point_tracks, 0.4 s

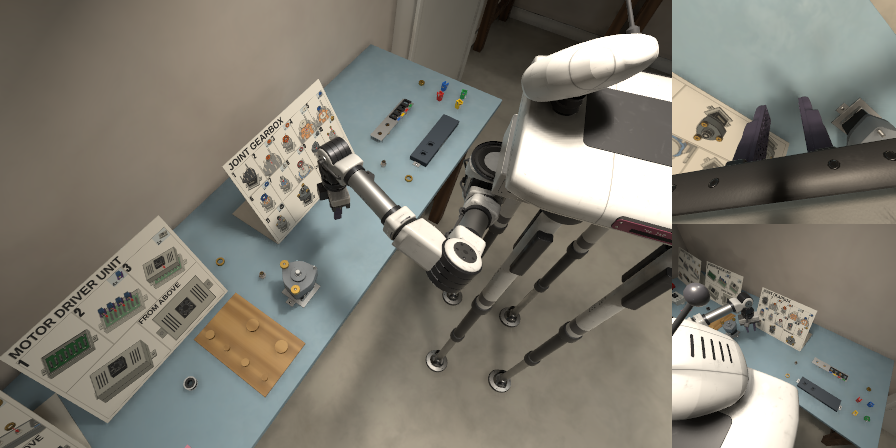R -1 -40 1159, 1 54 84, 28 81 -52, 32. Base. Camera 1968, -1 -53 -85
0: (334.2, 181.3, 1.058)
1: (331.9, 201.1, 1.173)
2: (337.2, 215.9, 1.146)
base: (0.000, 0.000, 0.000)

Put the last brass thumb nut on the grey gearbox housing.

0: (351.1, 154.1, 1.115)
1: (346.8, 175.0, 1.231)
2: (353.7, 189.3, 1.202)
